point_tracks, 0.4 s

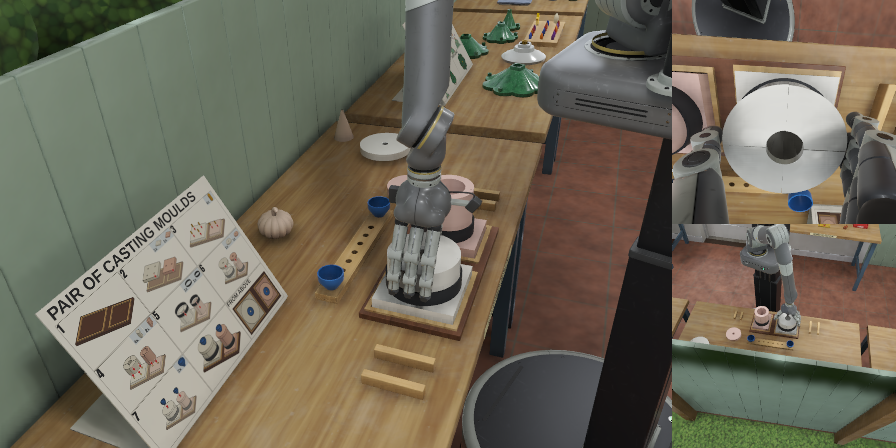R 168 68 1173, 7 84 54, -39 52 -76, 152, tips 0 -95 175, 30 91 178, 0 91 178, -30 90 178. Base. Camera 1619, -7 -84 -54
0: (422.7, 205.1, 1.108)
1: (433.5, 234.0, 1.239)
2: (408.9, 284.6, 1.108)
3: (0.000, -0.095, 0.175)
4: (0.030, 0.091, 0.178)
5: (0.000, 0.091, 0.178)
6: (-0.030, 0.090, 0.178)
base: (0.000, 0.000, 0.000)

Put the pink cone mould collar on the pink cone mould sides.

0: (423.0, 189.1, 1.091)
1: (433.9, 220.2, 1.221)
2: (408.9, 269.7, 1.091)
3: (0.000, -0.094, 0.176)
4: (0.030, 0.090, 0.179)
5: (0.000, 0.090, 0.178)
6: (-0.030, 0.090, 0.179)
